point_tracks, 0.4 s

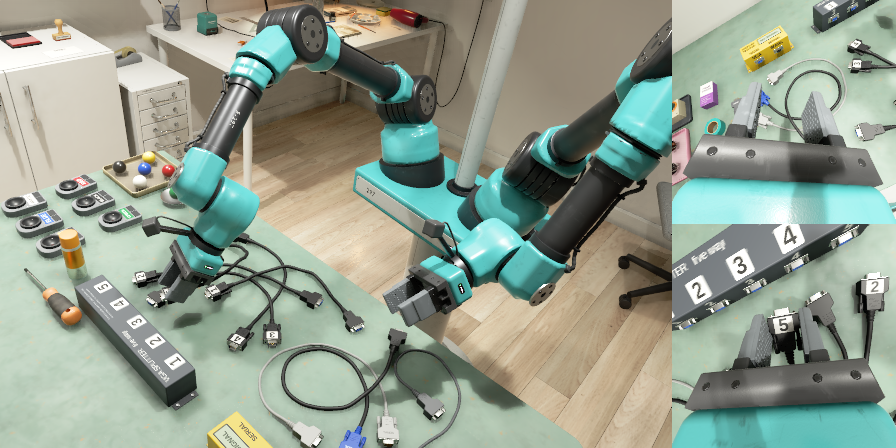R -297 116 975, -60 78 20, -50 -55 67, 33. L 103 131 848, -86 48 -20, -33 -19 93, 47. Camera 765, 10 -80 -59
0: (208.8, 235.8, 0.951)
1: (177.1, 295.9, 0.957)
2: (168.5, 277.6, 0.992)
10: (460.9, 268.4, 0.872)
11: (391.0, 298.8, 0.879)
12: (409.5, 313.1, 0.817)

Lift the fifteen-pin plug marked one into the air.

0: (199.1, 230.3, 0.957)
1: (161.9, 277.2, 0.988)
2: (162.1, 270.1, 1.004)
10: (424.4, 259.9, 0.881)
11: (355.9, 283.9, 0.915)
12: (365.9, 306.2, 0.856)
